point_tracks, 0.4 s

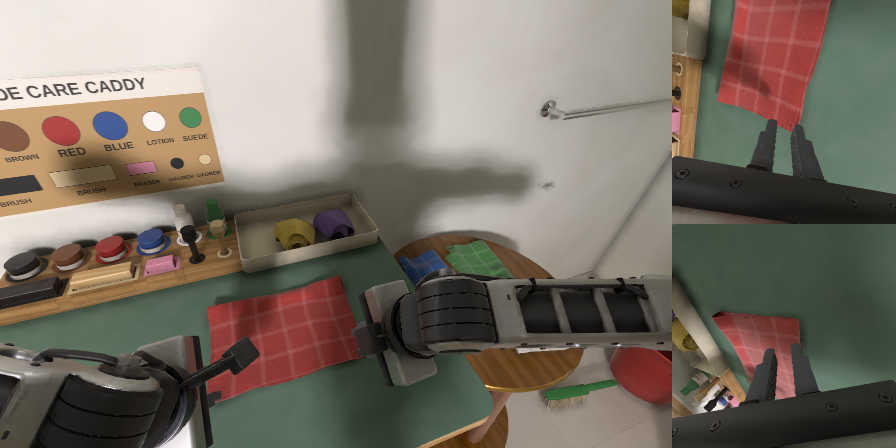R 40 171 476, -33 42 85, 28 90 -34, 18. L -165 211 423, -1 35 94, 28 90 -34, 18. Base. Head -10 37. Camera 1265, 0 -80 -60
0: (404.0, 327.7, 0.374)
1: (358.3, 326.6, 0.482)
2: (366.2, 353.1, 0.469)
10: (163.2, 399.3, 0.311)
11: (210.4, 400.5, 0.417)
12: (206.2, 369.4, 0.429)
base: (0.000, 0.000, 0.000)
head: (-0.173, 0.647)

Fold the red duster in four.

0: (401.8, 321.9, 0.374)
1: (352.5, 311.7, 0.487)
2: (370.1, 362.4, 0.463)
10: (164.5, 394.4, 0.309)
11: (213.0, 413.9, 0.408)
12: (202.6, 353.8, 0.433)
